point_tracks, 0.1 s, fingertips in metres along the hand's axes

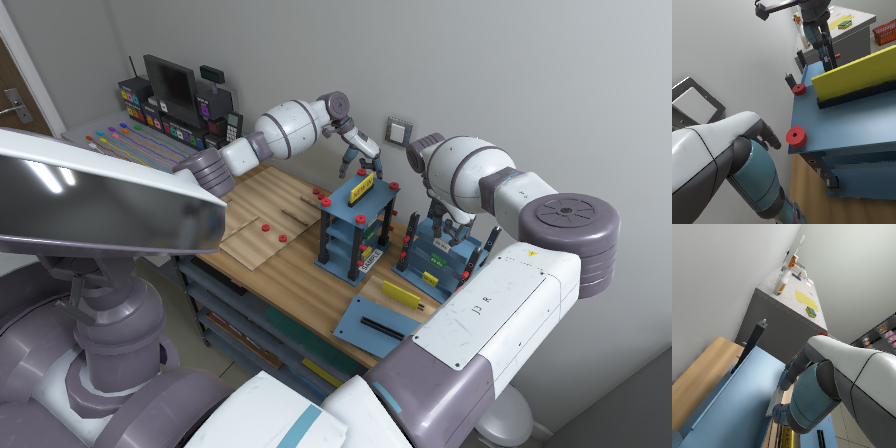R 305 37 987, -8 73 68, 72 52 -47, 13, tips 21 34 153, 24 79 154, 9 54 85. L 86 -161 1203, -6 74 67, -99 -14 7, 74, tips 21 6 153, 21 -121 155, 9 -55 92. Base. Camera 890, 5 -74 -67
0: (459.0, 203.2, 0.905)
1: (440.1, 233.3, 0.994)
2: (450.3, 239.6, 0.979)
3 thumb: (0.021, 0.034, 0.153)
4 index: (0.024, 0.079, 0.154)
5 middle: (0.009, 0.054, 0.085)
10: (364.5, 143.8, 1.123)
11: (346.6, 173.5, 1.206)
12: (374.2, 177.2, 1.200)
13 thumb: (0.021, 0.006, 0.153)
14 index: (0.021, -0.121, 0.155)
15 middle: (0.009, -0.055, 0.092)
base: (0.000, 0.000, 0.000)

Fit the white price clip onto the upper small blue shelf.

0: (457.7, 206.9, 0.915)
1: (439.6, 236.7, 1.004)
2: (448.7, 242.3, 0.990)
3 thumb: (0.022, 0.035, 0.153)
4 index: (0.024, 0.078, 0.154)
5 middle: (0.009, 0.054, 0.083)
10: (364.8, 143.7, 1.124)
11: (346.9, 173.4, 1.207)
12: (374.4, 177.1, 1.201)
